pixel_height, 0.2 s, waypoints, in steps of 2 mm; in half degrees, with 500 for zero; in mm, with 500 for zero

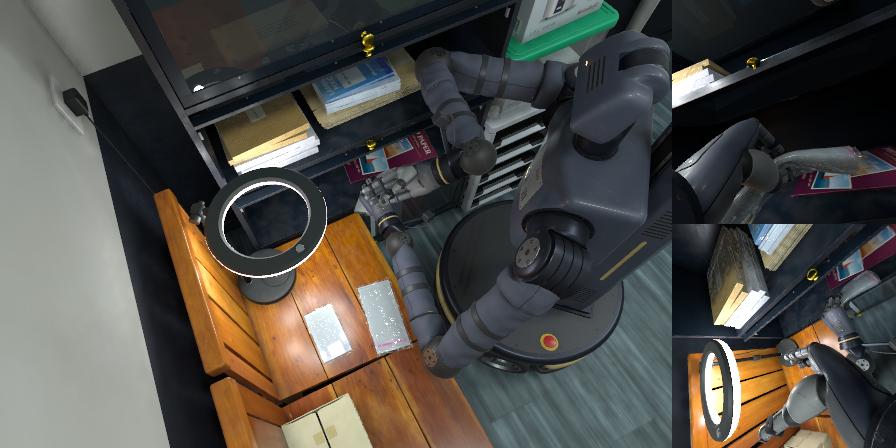R 12 813 512, -86 12 -50, -28 72 64, 96, tips 15 -12 123, 21 106 124, 4 106 125, -13 107 122, -28 104 102. L 18 1089 730, -11 54 83, 44 78 -45, 0, tips 15 -33 124, 16 -53 126, 6 -43 73, -10 -41 64, -21 -39 58. Camera 1552, -8 87 48, 100 9 0

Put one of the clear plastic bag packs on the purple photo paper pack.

R375195370t500500500i500500500r500500500 L376175232498527500499t500495499i500501499m500500500r500500499l500500500
